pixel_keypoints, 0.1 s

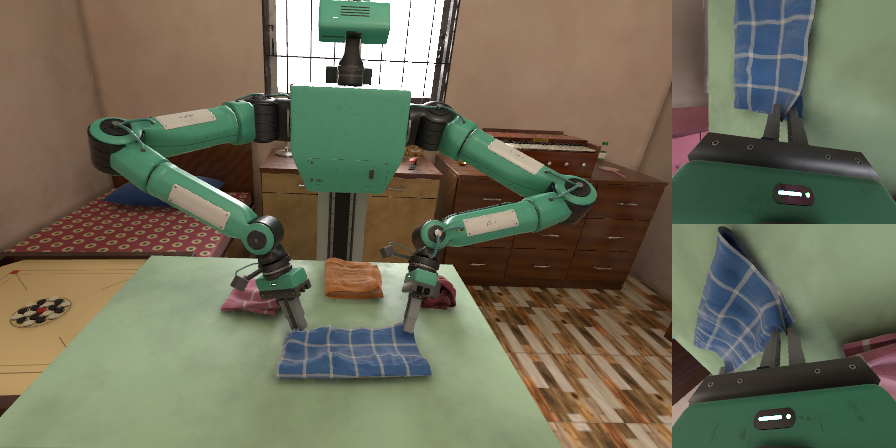R -82 216 791, 33 93 17, -79 17 59, 12. L 157 224 796, -29 93 -22, -2 22 97, 11. Base. Camera 1320, 4 -91 -40

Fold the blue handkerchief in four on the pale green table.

R440569501468644495452644506 L584572495569650500573653489 B500500500
